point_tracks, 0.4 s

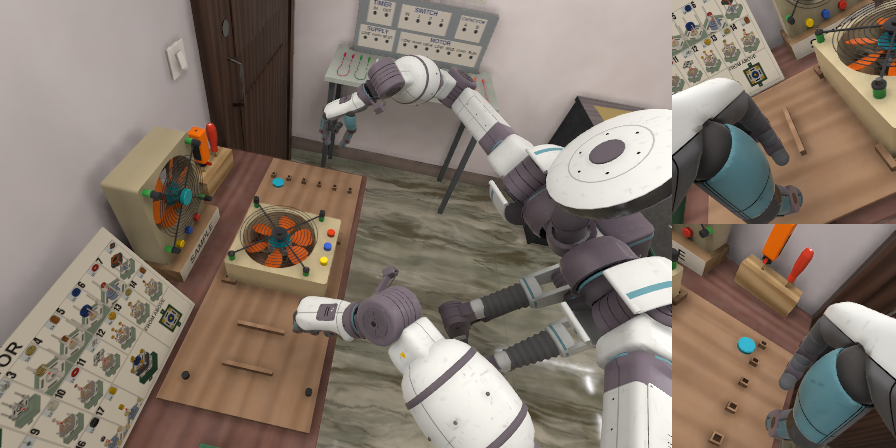R -2 -265 1149, -11 65 75, -98 -21 4, 13, tips 22 34 153, 23 82 154, 9 54 93. L -41 231 798, -9 55 83, 98 21 -3, 14, tips 21 -34 153, 23 -82 155, 8 -55 93. Base. Camera 1697, 11 -66 -74
0: (338.8, 106.4, 1.059)
1: (339.5, 141.1, 1.148)
2: (329.4, 139.0, 1.150)
3: (0.022, 0.034, 0.153)
4: (0.023, 0.082, 0.154)
5: (0.009, 0.054, 0.093)
10: (319.8, 308.1, 0.698)
11: (324.2, 329.1, 0.797)
12: (309.3, 325.7, 0.798)
13: (0.021, -0.034, 0.153)
14: (0.023, -0.082, 0.155)
15: (0.008, -0.055, 0.093)
base: (0.000, 0.000, 0.000)

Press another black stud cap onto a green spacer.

0: (338.8, 106.4, 1.059)
1: (339.6, 141.1, 1.149)
2: (329.4, 139.0, 1.150)
4: (0.023, 0.081, 0.154)
10: (312.9, 360.6, 0.675)
11: (318.2, 375.5, 0.774)
12: (303.0, 372.0, 0.775)
13: (0.022, -0.034, 0.153)
